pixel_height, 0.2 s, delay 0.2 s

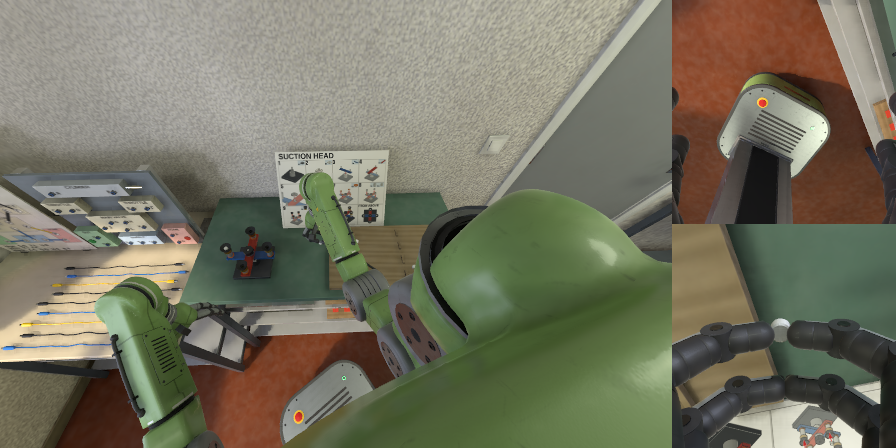R -53 671 461, 0 100 1, -98 0 20, 6, tips 19 -13 131, 18 10 131, -18 6 129, -18 -6 129. L -387 676 145, 0 100 0, 44 0 90, 126, tips 18 74 147, 18 -74 147, -18 -74 147, -18 74 147. Base. Head -35 52. Camera 746, 0 79 62, 100 0 0

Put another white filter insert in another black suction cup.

R293242105499500500494t500505498i500493496m500496498r500504498 L195333070500500500500 B500500500
